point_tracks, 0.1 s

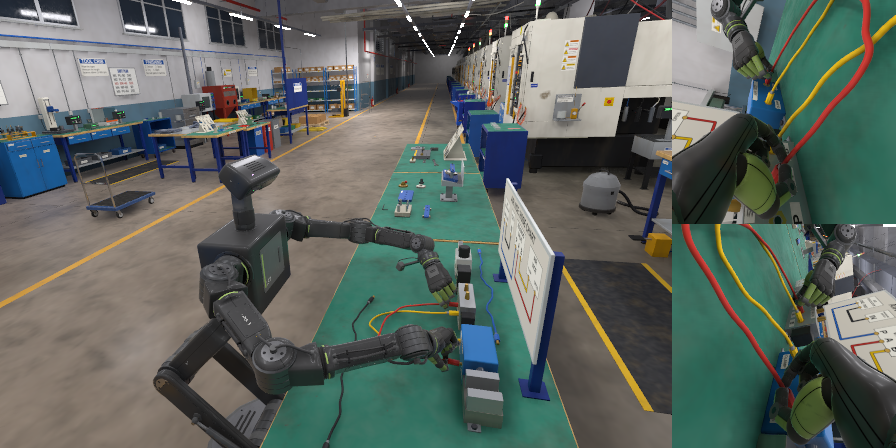R 293 357 997, 60 74 30, 22 -52 83, 0, tips 20 36 105, 19 53 107, 6 45 63, -10 42 56, -22 42 51. L 360 264 1231, 53 85 3, 25 -19 95, 0, tips 18 -37 106, 20 -54 108, 7 -46 62, -10 -43 55, -22 -43 50. Base. Camera 743, -5 -93 -36
0: (423.5, 330.5, 0.961)
1: (448.2, 364.2, 0.988)
2: (448.1, 357.9, 1.005)
3: (0.020, 0.036, 0.105)
4: (0.019, 0.053, 0.107)
5: (0.006, 0.045, 0.063)
6: (-0.010, 0.042, 0.056)
7: (-0.022, 0.042, 0.051)
10: (428.1, 273.9, 1.227)
11: (447.7, 304.4, 1.240)
12: (447.8, 306.9, 1.221)
13: (0.018, -0.037, 0.106)
14: (0.020, -0.054, 0.108)
15: (0.007, -0.046, 0.062)
16: (-0.010, -0.043, 0.055)
17: (-0.022, -0.043, 0.050)
base: (0.000, 0.000, 0.000)

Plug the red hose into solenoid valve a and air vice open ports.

0: (425.3, 330.6, 0.959)
1: (450.1, 364.4, 0.986)
2: (449.9, 358.1, 1.003)
3: (0.020, 0.055, 0.094)
4: (0.024, 0.033, 0.094)
7: (-0.021, 0.042, 0.051)
10: (427.9, 274.1, 1.227)
11: (447.4, 304.5, 1.240)
12: (447.6, 307.0, 1.221)
13: (0.020, -0.052, 0.097)
14: (0.022, -0.038, 0.098)
15: (0.007, -0.045, 0.062)
16: (-0.011, -0.043, 0.056)
17: (-0.022, -0.042, 0.050)
